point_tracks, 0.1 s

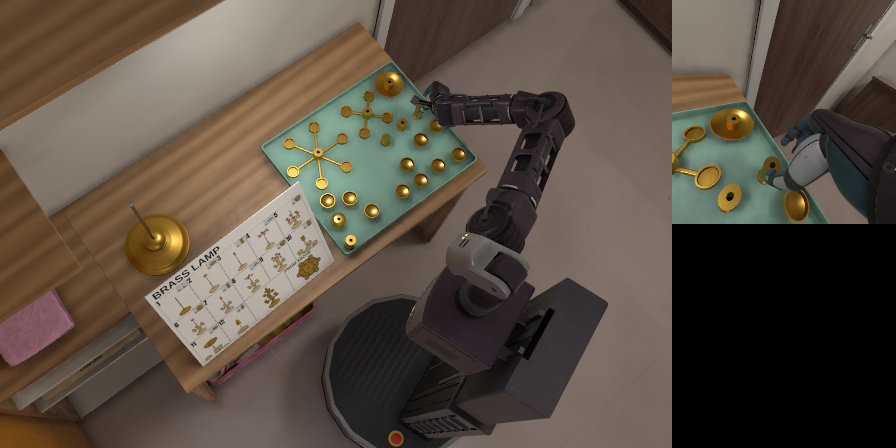R 235 -329 1808, -35 19 92, 36 -88 32, 24, tips 13 14 104, 13 64 106, 5 36 62, -8 34 56, -18 33 50. Base. Camera 1688, 6 -31 -95
0: (444.7, 83.8, 1.698)
1: (419.7, 107.2, 1.801)
2: (424.8, 93.9, 1.815)
3: (0.013, 0.014, 0.104)
4: (0.013, 0.064, 0.106)
5: (0.005, 0.036, 0.062)
6: (-0.008, 0.034, 0.056)
7: (-0.018, 0.033, 0.050)
base: (0.000, 0.000, 0.000)

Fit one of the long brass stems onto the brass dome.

0: (444.1, 86.2, 1.711)
1: (419.4, 109.4, 1.814)
2: (424.6, 96.1, 1.828)
4: (0.013, 0.065, 0.105)
6: (-0.008, 0.033, 0.055)
